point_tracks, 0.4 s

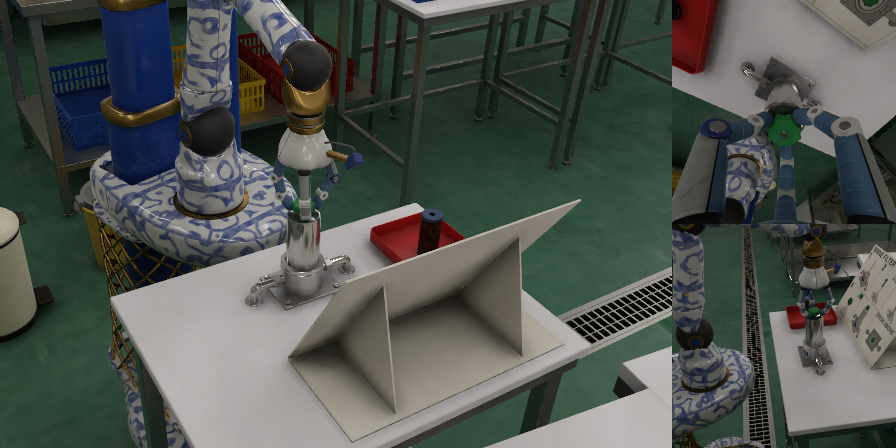R -54 -30 1313, -4 82 57, -87 25 -43, 31, tips 0 -23 145, 22 7 145, -18 16 145. Camera 887, 4 -83 -56
0: (304.3, 141.8, 1.245)
1: (316.1, 201.2, 1.324)
2: (289.3, 208.6, 1.303)
3: (0.000, -0.023, 0.145)
4: (0.022, 0.007, 0.145)
5: (-0.018, 0.016, 0.145)

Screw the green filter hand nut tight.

0: (303.8, 141.7, 1.244)
1: (312.3, 202.8, 1.318)
2: (292.4, 206.7, 1.306)
3: (0.000, 0.002, 0.131)
4: (-0.016, -0.001, 0.121)
5: (0.010, -0.010, 0.123)
